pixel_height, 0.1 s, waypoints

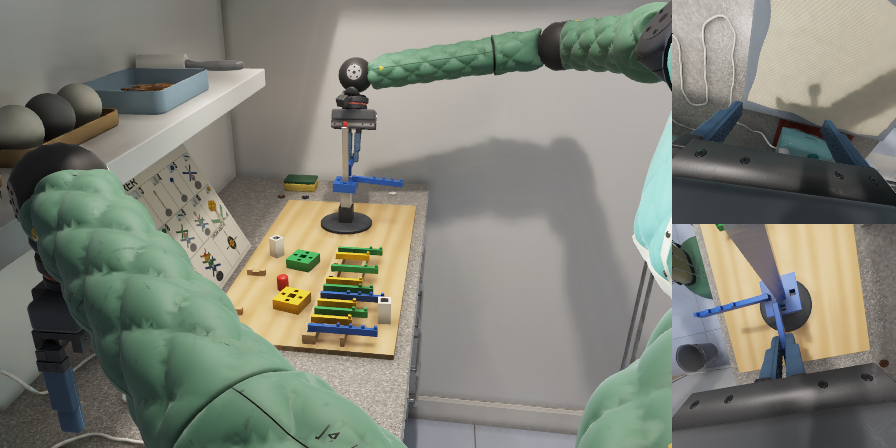R 33 473 1518, -6 94 -34, -99 0 17, 7. L -251 398 523, 0 100 0, -14 0 -99, 110. Base. Camera 642, -1 40 92, 100 2 0

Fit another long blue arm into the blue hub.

R349157168500500500493 L101379244500500500500 B500501500
